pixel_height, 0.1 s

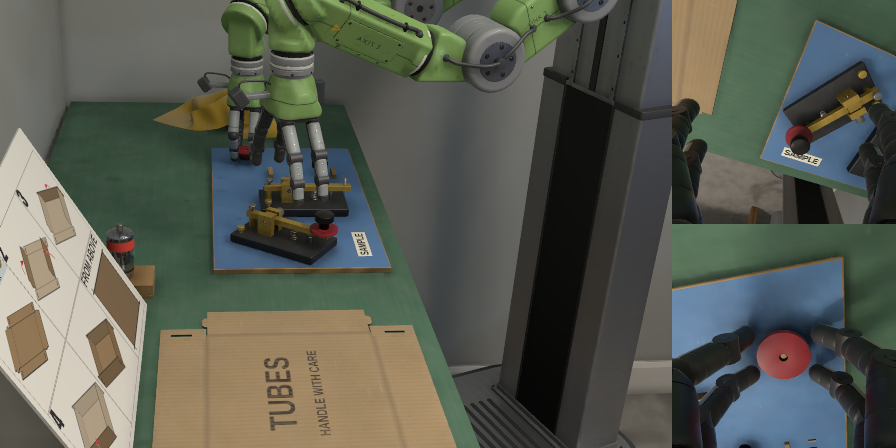R -134 677 1736, 0 100 0, 2 0 100, 42, tips 18 -29 146, 18 29 146, -18 29 147, -18 -29 146. L -39 539 1290, 0 100 0, -45 0 89, 126, tips 18 74 147, 18 -74 147, -18 -74 147, -18 74 147. Base. Camera 705, 2 43 90, 100 -5 0

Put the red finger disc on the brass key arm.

R245148029500500500491t500505500i500496500m500495500r500503500 L287173167500500500500 B500500500
